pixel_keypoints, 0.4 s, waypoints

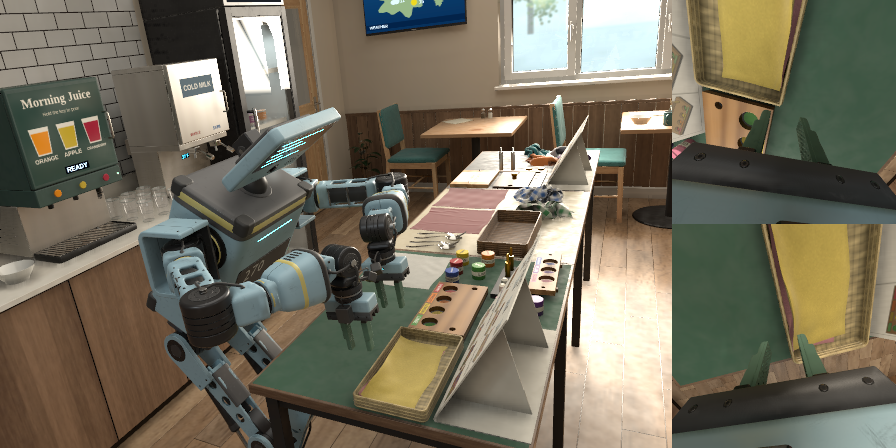R 56 276 1215, 22 94 26, 87 -6 -50, 38. L 148 205 1382, 23 94 27, -86 6 51, 38. Base. Camera 769, -12 -94 -33

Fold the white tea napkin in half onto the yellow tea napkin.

R513581580509644581532647581 L545533570540591571562593571
